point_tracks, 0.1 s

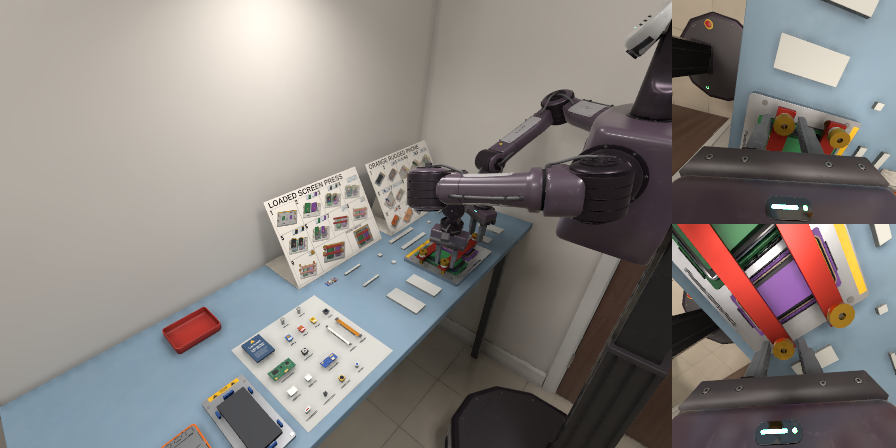R 513 42 1308, 1 86 51, -28 -49 82, 38. L 359 123 1174, 1 86 52, -84 -27 47, 38. Base. Camera 774, -1 -86 -51
0: (481.1, 205.5, 1.247)
1: (479.5, 238.5, 1.285)
2: (469.8, 230.3, 1.332)
10: (449.6, 229.6, 1.112)
11: (435.5, 257.6, 1.188)
12: (452.7, 263.3, 1.160)
base: (0.000, 0.000, 0.000)

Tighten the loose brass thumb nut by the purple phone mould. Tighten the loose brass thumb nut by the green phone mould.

0: (481.2, 205.6, 1.248)
1: (479.1, 236.8, 1.295)
2: (470.4, 232.2, 1.323)
10: (449.5, 229.7, 1.113)
11: (437.9, 259.6, 1.179)
12: (449.8, 261.4, 1.170)
